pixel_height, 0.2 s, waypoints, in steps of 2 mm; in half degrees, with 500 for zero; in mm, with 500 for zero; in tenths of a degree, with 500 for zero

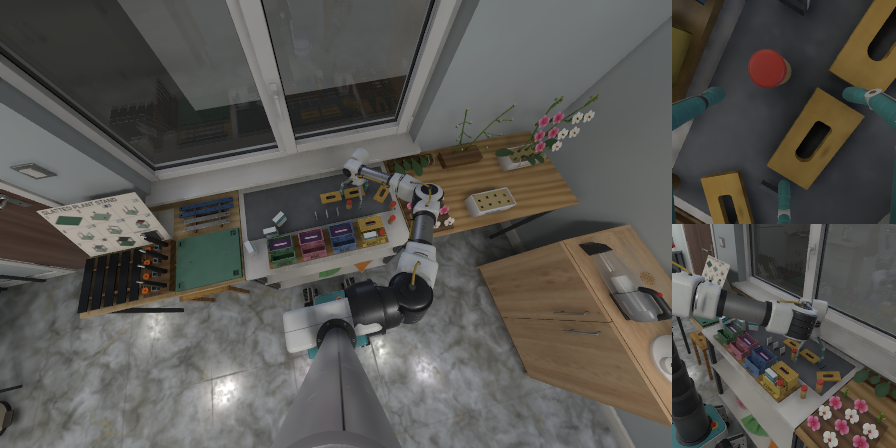R 110 1132 598, 2 99 -14, -23 14 96, 146, tips 0 -79 200, 68 40 200, -69 40 200. Base. Camera 1929, 0 93 36, 100 0 0

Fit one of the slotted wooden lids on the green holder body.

R355196398500500500501t500500500i500500500m500500500 B500500500
